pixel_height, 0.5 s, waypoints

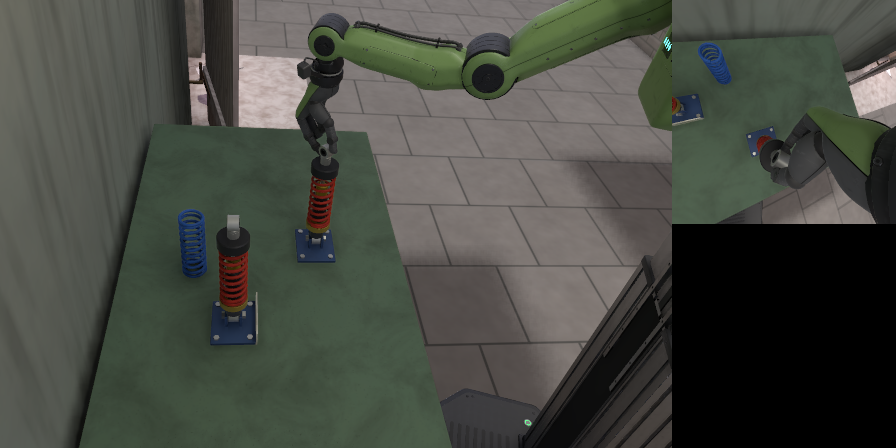R 53 644 957, 44 81 -39, -57 59 57, 15, tips 16 25 124, 15 66 126, 7 45 63, -11 43 56. Base. Camera 916, 8 66 75, 99 -11 0

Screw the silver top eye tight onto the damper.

R324149272495376498509t499495500i500509499m500498507r501497507 B500500500
